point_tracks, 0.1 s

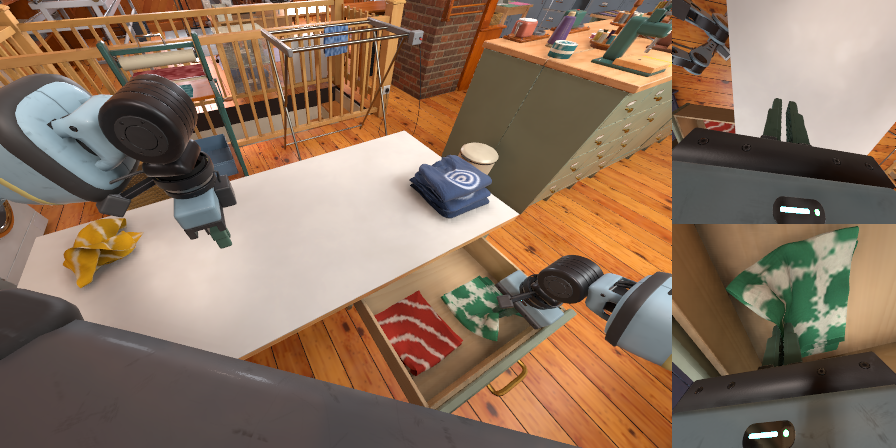R 421 223 600, -4 59 81, -45 -73 51, 3. L -197 23 409, -2 64 77, -40 -70 58, 8. Base. Head 12 50. Camera 1318, 0 -64 -77
0: (533.5, 294.0, 0.503)
1: (503.2, 314.4, 0.594)
2: (496.0, 306.1, 0.606)
10: (191.0, 183.1, 0.318)
11: (221.2, 230.5, 0.418)
12: (223.2, 242.4, 0.401)
base: (0.000, 0.000, 0.000)
head: (0.211, 0.874)

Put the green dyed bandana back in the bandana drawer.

0: (533.9, 294.4, 0.503)
1: (503.9, 315.0, 0.594)
2: (497.4, 307.7, 0.604)
10: (191.0, 183.1, 0.318)
11: (221.1, 230.3, 0.418)
12: (223.2, 242.6, 0.401)
